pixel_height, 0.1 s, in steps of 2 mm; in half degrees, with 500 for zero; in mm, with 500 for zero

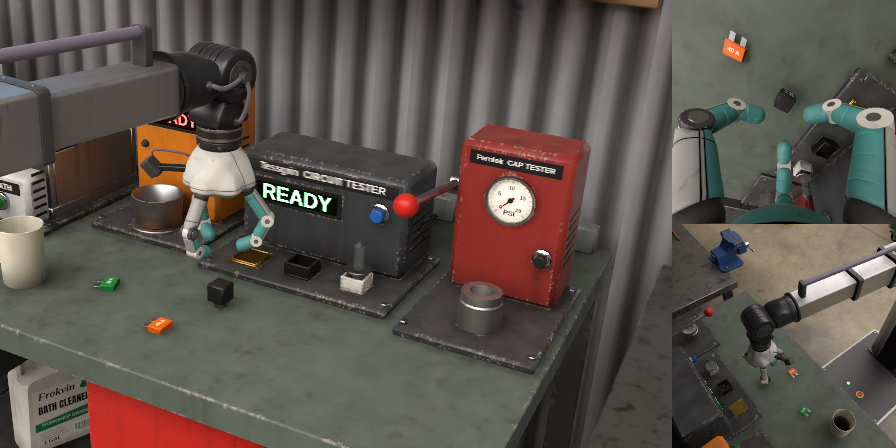R -138 515 1113, -1 100 0, 49 0 87, 47, tips 0 -31 133, 28 16 133, -27 16 133. Camera 1504, 2 39 92, 100 -5 0

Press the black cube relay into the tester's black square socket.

R218266480t500500500i500500500m500500500
